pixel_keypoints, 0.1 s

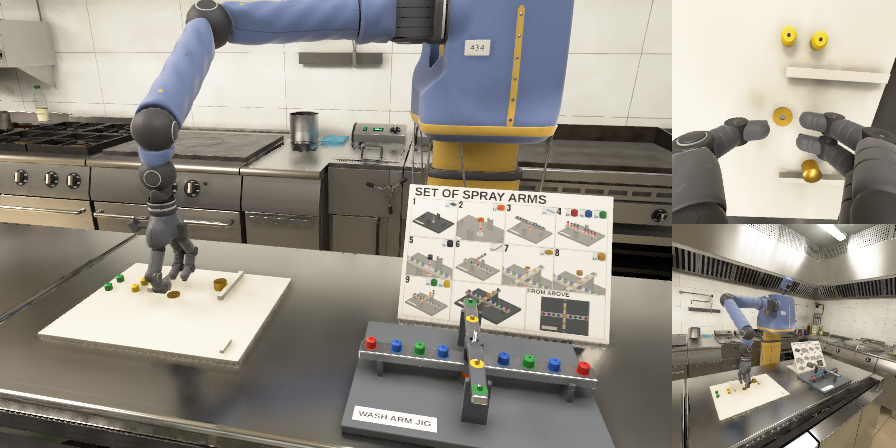R -380 139 1103, 0 93 36, 21 -35 91, 32, tips 0 -28 159, 15 27 160, -15 26 160. Base. Camera 565, 0 -93 -36

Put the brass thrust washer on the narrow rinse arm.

R331518503332596505343582499t500500500i500500500m500500500 B500500500
